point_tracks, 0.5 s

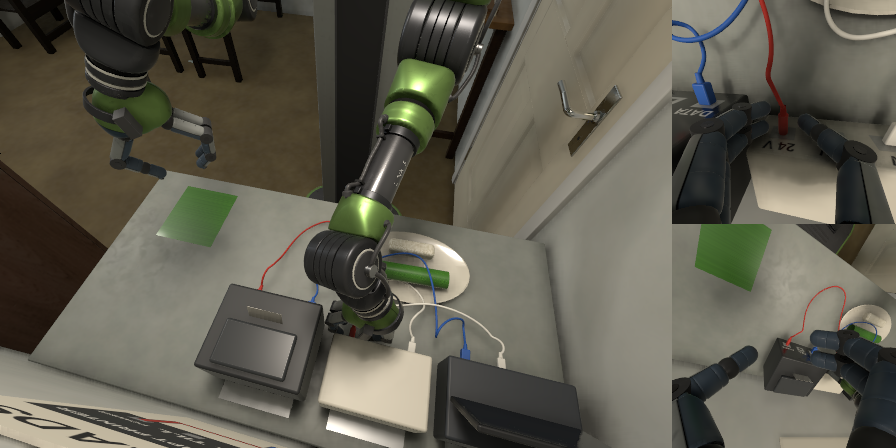R -238 -86 497, 18 53 83, 94 -35 1, 50, tips 0 -34 131, 12 32 132, -12 33 132. L 33 193 576, -18 53 83, 93 37 -3, 29, tips 0 23 145, 12 -22 146, -12 -23 146. Base. Camera 635, 0 -55 -83
0: (127.6, 103.3, 0.397)
1: (162.2, 175.5, 0.496)
2: (204.1, 160.2, 0.497)
3: (0.000, -0.034, 0.131)
4: (0.012, 0.032, 0.132)
5: (-0.012, 0.033, 0.132)
10: (371.8, 309.0, 0.477)
11: (365.9, 334.6, 0.575)
12: (340.8, 324.2, 0.577)
13: (0.000, 0.023, 0.145)
14: (0.012, -0.022, 0.146)
15: (-0.012, -0.023, 0.146)
base: (0.000, 0.000, 0.000)

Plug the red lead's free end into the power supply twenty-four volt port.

0: (127.5, 103.7, 0.397)
1: (162.0, 175.9, 0.496)
2: (204.2, 160.5, 0.497)
3: (0.000, -0.034, 0.130)
4: (0.012, 0.033, 0.132)
5: (-0.012, 0.033, 0.131)
10: (382.8, 282.0, 0.423)
11: (382.7, 318.8, 0.521)
12: (338.2, 300.4, 0.524)
13: (0.000, 0.039, 0.146)
14: (0.012, -0.038, 0.146)
15: (-0.012, -0.038, 0.146)
